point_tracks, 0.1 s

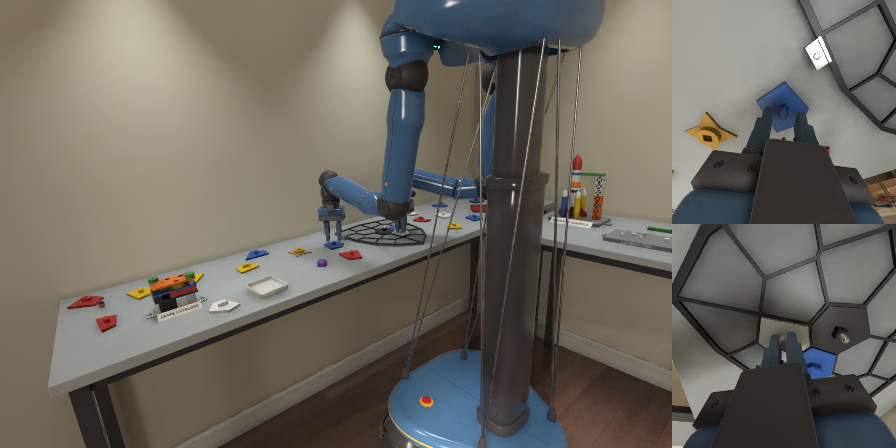R 266 21 1442, 7 96 26, -85 -8 53, 12. L -9 53 1369, 8 96 27, 98 -2 -20, 34. Base. Camera 445, -8 -96 -26
0: (399.5, 199.4, 1.410)
1: (403.9, 228.5, 1.434)
2: (396.6, 227.8, 1.450)
10: (330.3, 206.5, 1.337)
11: (339.5, 236.5, 1.364)
12: (326.0, 236.7, 1.375)
base: (0.000, 0.000, 0.000)

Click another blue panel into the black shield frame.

0: (399.7, 202.5, 1.415)
1: (402.8, 231.4, 1.441)
2: (398.2, 230.9, 1.452)
10: (330.5, 207.0, 1.339)
11: (339.7, 237.0, 1.365)
12: (326.2, 237.2, 1.376)
